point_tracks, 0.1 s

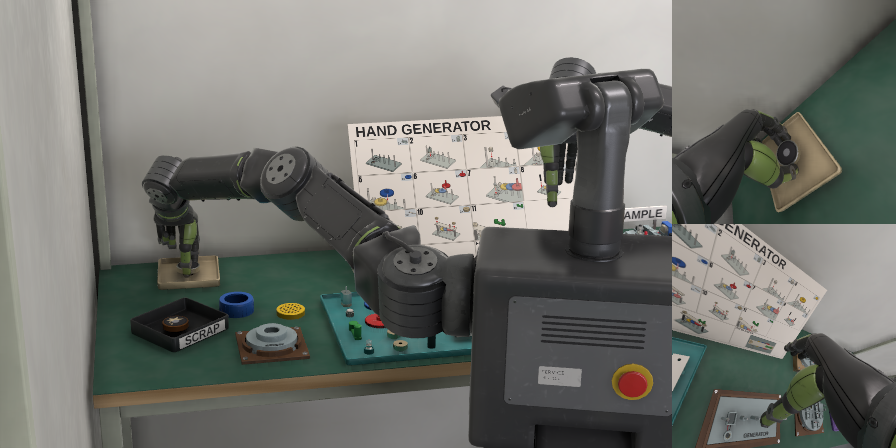R 352 -58 1822, 1 94 34, 17 -34 93, 96, tips 15 -12 123, 21 106 124, 4 106 125, -13 107 122, -28 104 102. L -269 72 2035, 1 94 35, 4 35 -94, 36, tips 15 -21 124, 24 -72 126, 6 -72 125, -10 -40 63, -21 -39 57. Base. Camera 1571, -1 -94 -34
0: (555.7, 115.5, 1.781)
1: (551.4, 198.6, 1.768)
2: (551.1, 176.6, 1.875)
3: (0.015, -0.012, 0.123)
4: (0.021, 0.106, 0.124)
5: (0.004, 0.106, 0.125)
6: (-0.013, 0.107, 0.122)
7: (-0.028, 0.104, 0.102)
10: (183.0, 200.4, 1.993)
11: (185.7, 268.7, 2.009)
12: (188.4, 257.0, 2.061)
13: (0.015, -0.021, 0.124)
14: (0.024, -0.072, 0.126)
15: (0.006, -0.072, 0.125)
16: (-0.010, -0.040, 0.063)
17: (-0.021, -0.039, 0.057)
base: (0.000, 0.000, 0.000)

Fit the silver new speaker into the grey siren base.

0: (555.8, 115.5, 1.781)
1: (551.5, 198.6, 1.768)
2: (551.1, 176.5, 1.875)
10: (182.9, 198.7, 1.992)
11: (186.0, 265.5, 2.015)
12: (188.0, 257.0, 2.053)
13: (0.016, -0.033, 0.122)
14: (0.023, -0.065, 0.125)
15: (0.006, -0.065, 0.124)
16: (-0.010, -0.040, 0.060)
17: (-0.020, -0.040, 0.054)
